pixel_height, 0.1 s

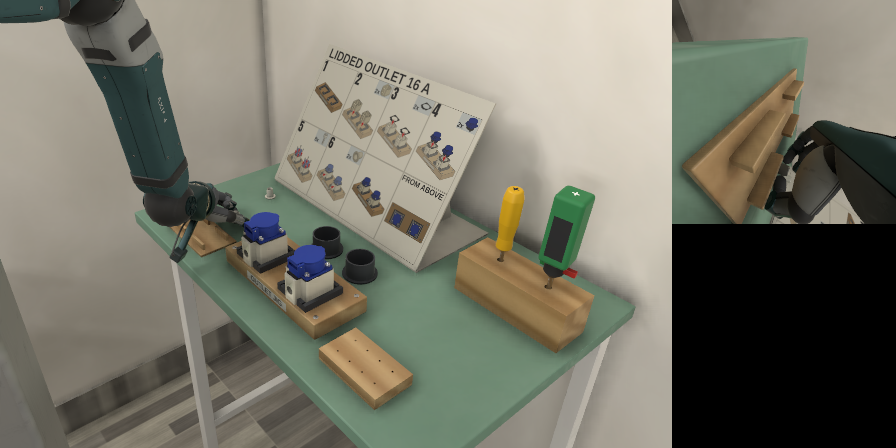R -176 599 969, 69 59 42, -52 0 86, 12, tips 17 27 106, 17 66 108, 6 43 74. Base. Camera 608, 0 54 84, 100 -1 0

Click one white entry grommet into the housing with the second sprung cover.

R241214009500500500499t500502500i500498500m500500500 B500500500
